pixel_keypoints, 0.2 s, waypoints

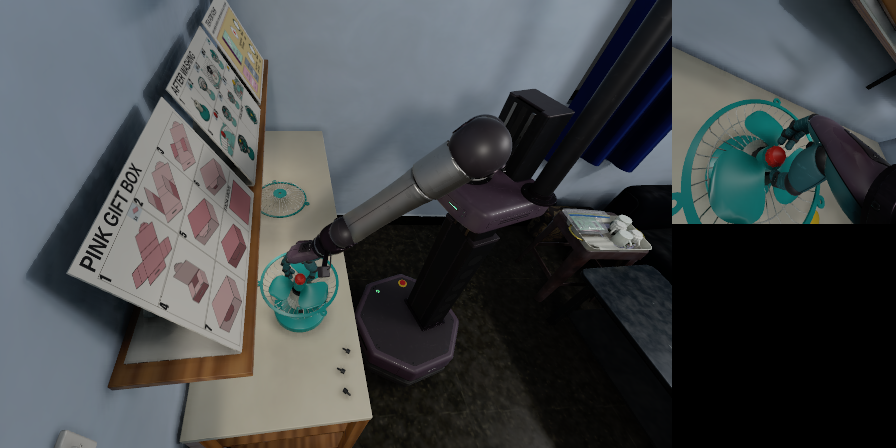R -103 149 923, -6 68 73, -97 -20 11, 40, tips 15 20 124, 24 74 125, 6 74 125, -10 40 66, -22 39 60. Base. Camera 957, 8 -68 -73

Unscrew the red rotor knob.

R463537493469585484458569502t500500500i500500500m500500500r500500500l500500500 B500500500
